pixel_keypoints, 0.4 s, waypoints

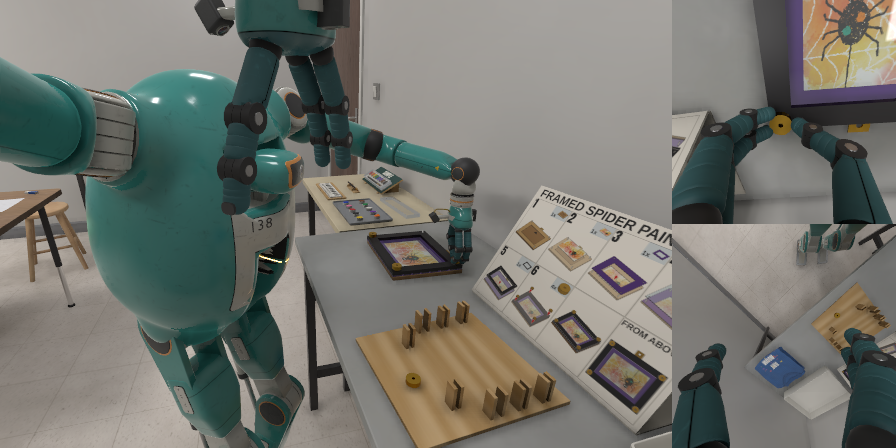R -34 -46 306, 0 93 37, 42 -34 84, 126, tips 0 -75 146, 12 74 147, -12 74 147. L 329 88 1018, 1 94 34, -7 -34 94, 18, tips 0 16 145, 12 -18 146, -12 -20 146. Base. Camera 1264, -1 -93 -37

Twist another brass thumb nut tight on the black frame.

R450166500i500500500m500500500 L623484499620545490616548510t500492497i500507498m500507498 B500500500
